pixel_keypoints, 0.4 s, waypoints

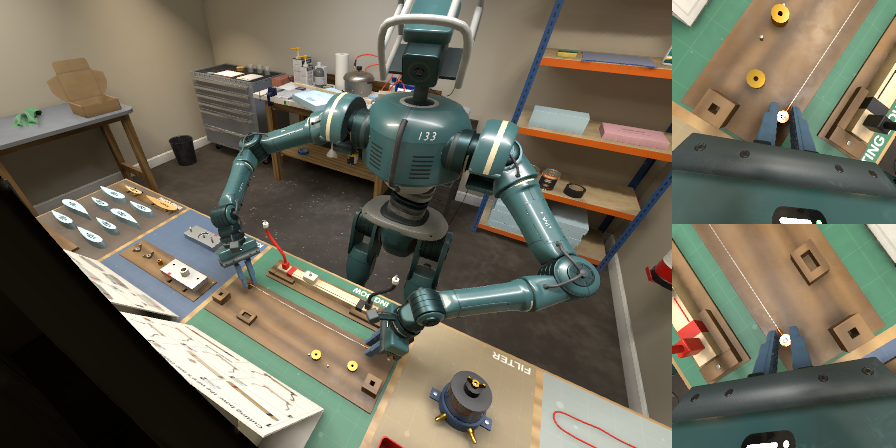R -261 172 917, 26 93 24, -80 35 -49, 17. L 86 305 756, -48 64 60, 15 -61 78, 17. Base. Camera 740, 1 -79 -62

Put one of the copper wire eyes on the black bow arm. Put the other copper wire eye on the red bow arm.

R398528496415581493410585502 L563649497534675488533687506 B500500500
